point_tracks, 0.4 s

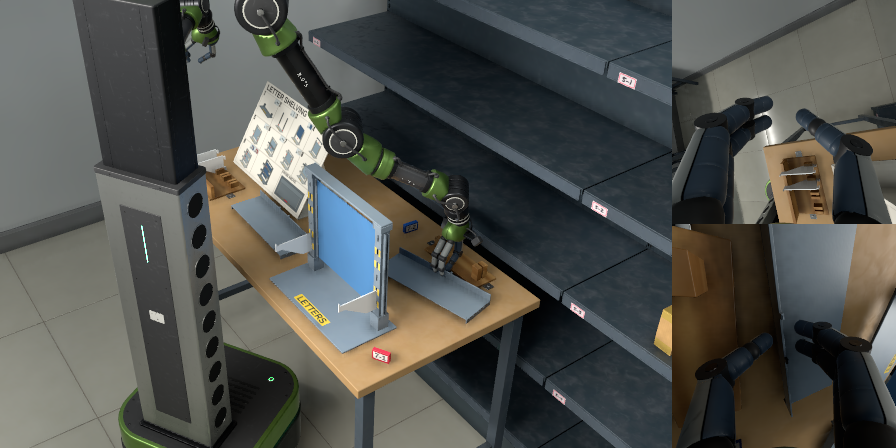R 296 121 2249, -26 92 30, -64 7 -77, 23, tips 0 -21 145, 12 19 147, -12 19 147. L -473 -558 2748, -43 51 75, 90 17 40, 25, tips 0 22 146, 12 -20 146, -12 -20 146. Base. Camera 1421, 0 -82 -57
0: (456.2, 226.9, 2.213)
1: (447.2, 266.1, 2.266)
2: (438.7, 267.8, 2.233)
3: (0.000, -0.021, 0.145)
4: (0.012, 0.019, 0.147)
5: (-0.012, 0.019, 0.147)
10: (205.1, 32.4, 2.659)
11: (200.3, 58.4, 2.757)
12: (187.4, 55.1, 2.739)
13: (0.000, 0.022, 0.146)
14: (0.012, -0.020, 0.146)
15: (-0.012, -0.020, 0.146)
base: (0.000, 0.000, 0.000)

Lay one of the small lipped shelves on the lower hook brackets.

0: (455.6, 230.7, 2.221)
1: (447.0, 269.7, 2.273)
2: (438.6, 271.6, 2.240)
4: (0.012, 0.020, 0.147)
5: (-0.012, 0.019, 0.146)
10: (205.1, 32.4, 2.659)
11: (200.3, 58.4, 2.758)
12: (187.4, 55.1, 2.739)
14: (0.012, -0.021, 0.146)
